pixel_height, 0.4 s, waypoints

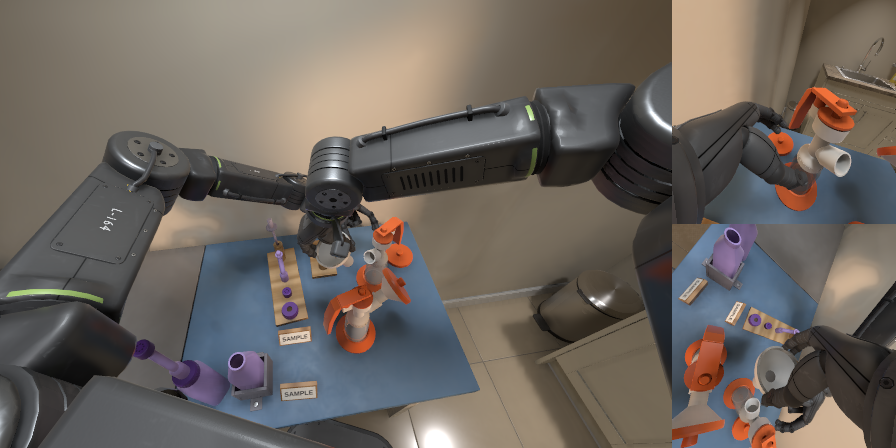R -6 402 285, 46 88 14, -88 43 21, 64, tips 13 4 105, 20 80 106, 4 81 105, -9 36 47, -18 35 43. L 68 511 408, 51 62 -60, -76 -1 -65, 65, tips 12 -1 104, 20 -79 105, 6 -78 105, -9 -34 55, -18 -33 50. Base. Camera 658, 0 76 65, 100 0 0

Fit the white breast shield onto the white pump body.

R339262223522464463485t504549485i498475499m501472495r500499500l500500500 L362233147500500500501t500500500i500500500m500500500r500500500l500500499 B500500500
